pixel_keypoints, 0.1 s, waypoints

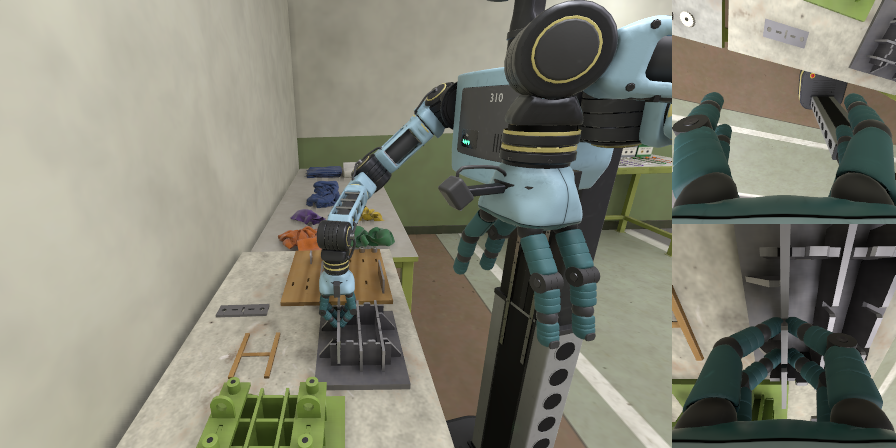R 6 232 826, 4 94 35, 100 -4 -2, 0, tips 19 -7 130, 19 8 131, -19 8 131, -19 -8 131. L 185 69 350, 3 94 35, -23 -33 92, 112, tips 19 66 131, 19 -66 131, -19 -66 131, -19 66 131. Base. Camera 583, -3 -94 -35

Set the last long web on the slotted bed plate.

R501577501498641502506641502t500525484i500462470m500462470r500537472 L694427502636554502727653502 B500500500
